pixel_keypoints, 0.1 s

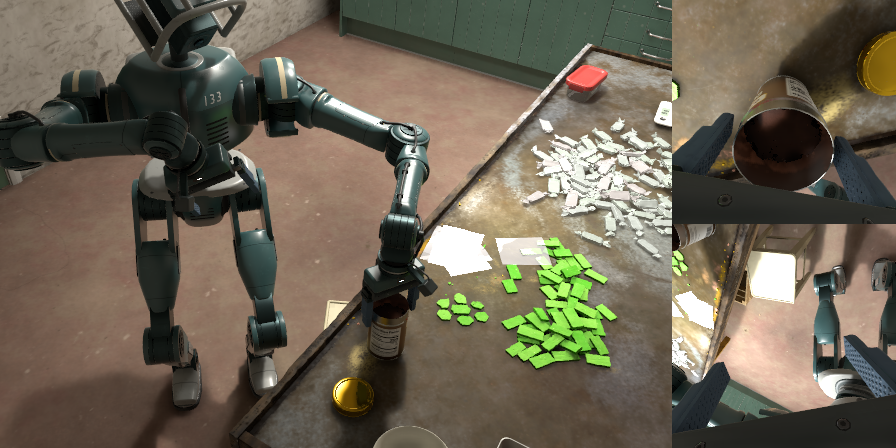R -208 -49 1199, 30 43 85, -92 35 14, 110. L 107 175 1298, -4 77 63, -89 27 -38, 93. Camera 1060, 2 -78 -63

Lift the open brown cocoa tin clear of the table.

R351425499417438495360481508 L557566503537640508567623497
